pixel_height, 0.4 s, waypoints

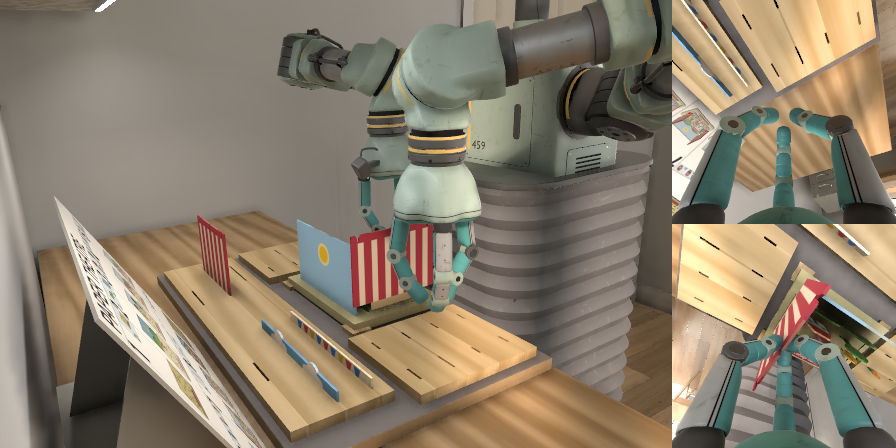R 74 251 784, 2 100 -3, -51 4 86, 0, tips 0 -10 146, 5 4 145, -5 4 145. L 99 251 558, -1 100 0, 86 1 50, 16, tips 0 16 147, 14 -8 147, -14 -8 146. Base. Camera 408, -1 28 96, 100 4 0

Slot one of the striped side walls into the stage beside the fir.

R391236151500500500510t500517490i481488486m519488486 L434292157500500500499t500500500i500500500m499500500 B500500500
